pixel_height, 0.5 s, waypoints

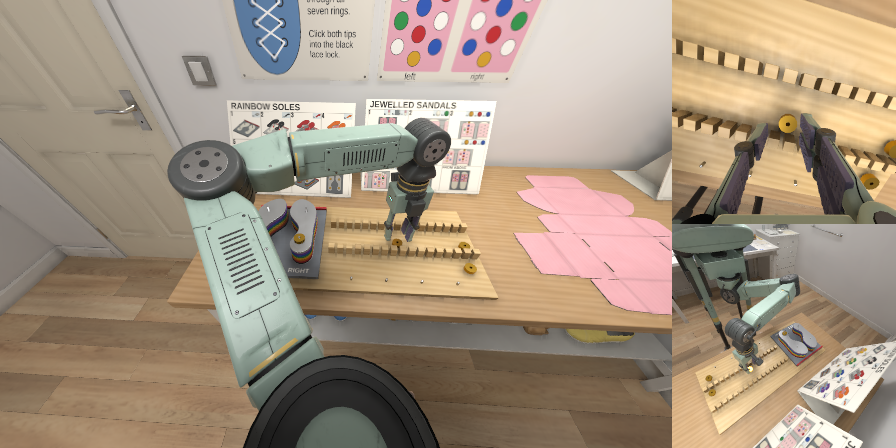R 163 432 400, 0 100 0, 98 0 18, 40. Base. Head 3 45. Camera 497, 0 71 71, 100 0 0

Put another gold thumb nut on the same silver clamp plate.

R400232065500500500500 B500500500
